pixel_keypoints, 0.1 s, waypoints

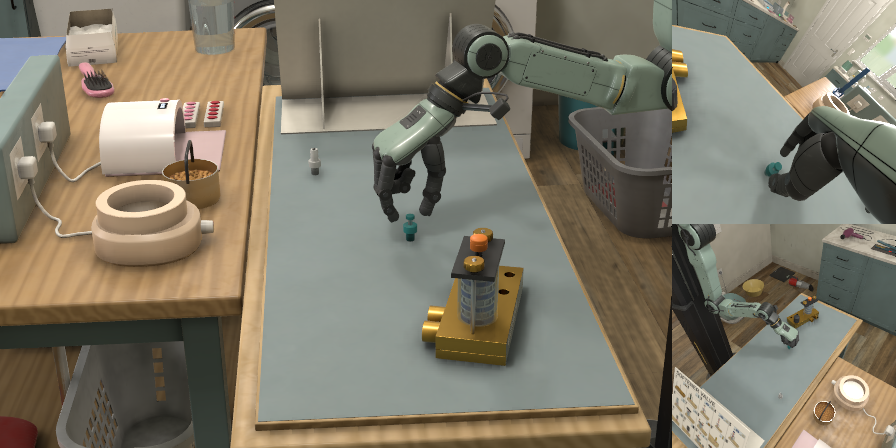R 112 -25 1726, 3 90 44, -95 16 -26, 19, tips 20 29 149, 20 82 150, 8 52 90, -13 49 79. Base. Camera 808, -3 -90 -44

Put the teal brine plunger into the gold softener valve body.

R571375502581480501561484503t500505500i501494500m500500500r500500500 B500500500
